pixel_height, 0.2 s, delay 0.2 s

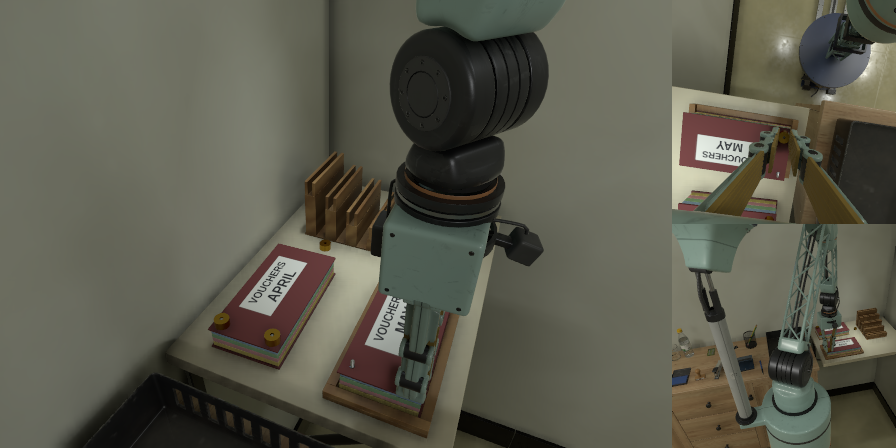R 97 437 328, 0 100 0, -37 0 -93, 19. Camera 510, 0 57 83, 100 -1 0

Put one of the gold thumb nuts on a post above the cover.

R415372074500546500515
